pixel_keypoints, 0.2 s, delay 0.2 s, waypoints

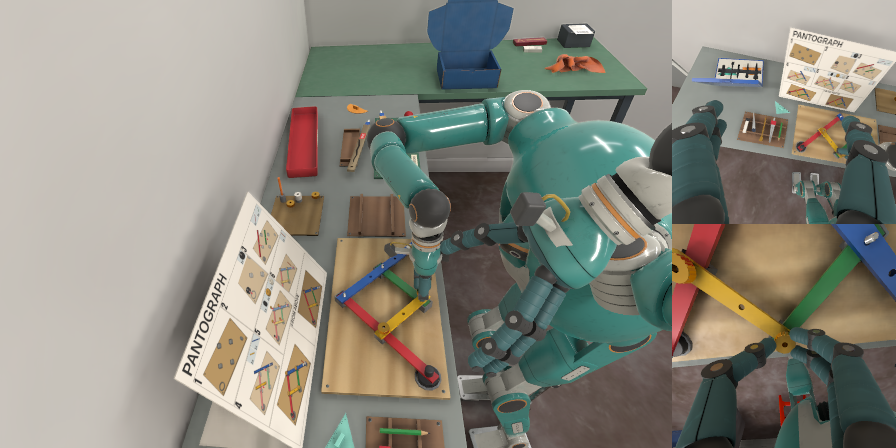R 191 144 921, 8 74 67, 15 -67 72, 14, tips 0 -17 145, 12 14 146, -12 14 147. L 144 79 453, -63 56 53, -6 -72 69, 126, tips 0 75 145, 12 -74 147, -12 -74 147. Base. Camera 809, -6 -73 -68

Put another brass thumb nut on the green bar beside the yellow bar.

R588543500585603506585593495t500508497i500495498m500492498 L733518500614531499650702500 B500500500
